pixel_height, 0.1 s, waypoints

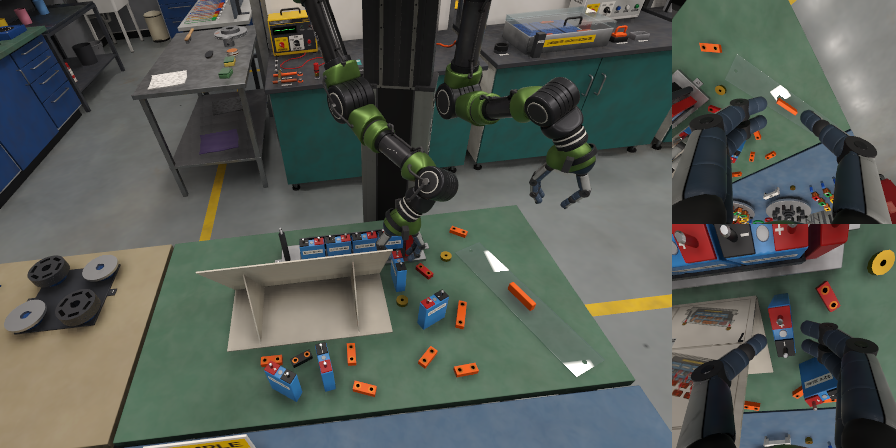R 113 745 659, -1 100 0, 100 1 7, 38, tips 0 -28 145, 12 26 147, -12 27 147. L 466 596 677, 0 100 0, 82 0 -57, 37, tips 0 27 145, 12 -27 147, -12 -27 147. Base. Camera 859, -5 69 73, 100 7 0

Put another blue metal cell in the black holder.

R398260090500495500488t500506500i500494500m500494500 L552198264500500500499t500500500i500500500m500500500 B500500499
